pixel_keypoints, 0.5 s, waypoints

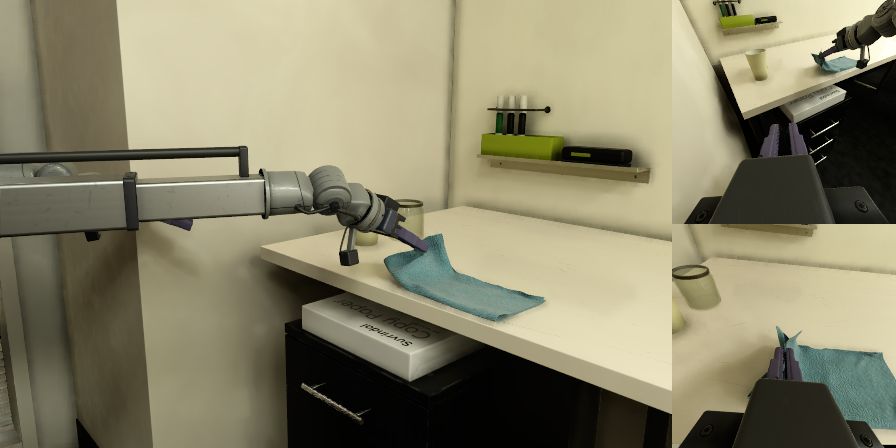R 151 38 1039, 68 38 63, 62 16 -77, 3. L -291 -1 1111, 89 35 29, 23 21 -95, 14. Camera 1068, 0 -98 -22

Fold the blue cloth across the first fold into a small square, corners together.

R550485464588509472600514467
